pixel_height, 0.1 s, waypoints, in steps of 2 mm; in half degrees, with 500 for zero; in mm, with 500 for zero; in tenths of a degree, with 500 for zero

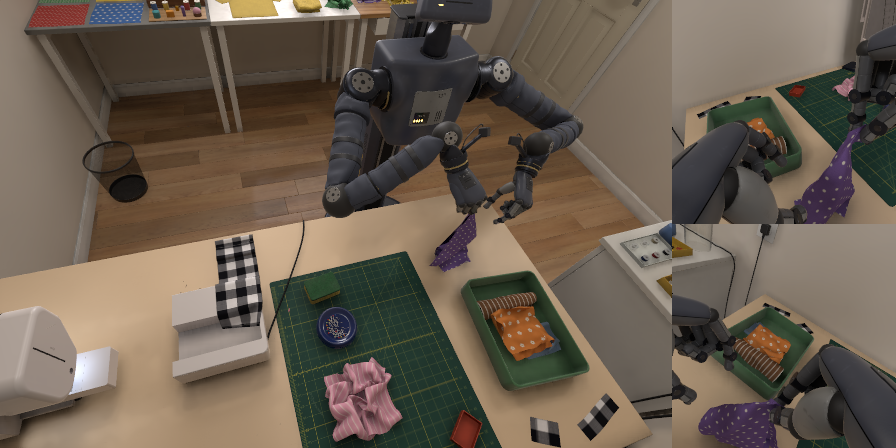R 420 686 565, 27 96 3, 42 -8 -91, 0, tips 14 39 125, 17 52 126, 6 45 63, -10 43 56, -22 42 51. L 514 726 590, -53 84 -15, -14 9 99, 29, tips 15 -17 124, 15 -77 125, 6 -43 74, -10 -40 66, -22 -39 59. Base. Camera 1677, 6 81 58, 100 -8 0

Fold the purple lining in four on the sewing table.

R468209496501499499500t504528488i504475488m500499502r500500500l500500500 L494211477500500499501t500501500i500500500m500500500r500500499l500500499 B500500500
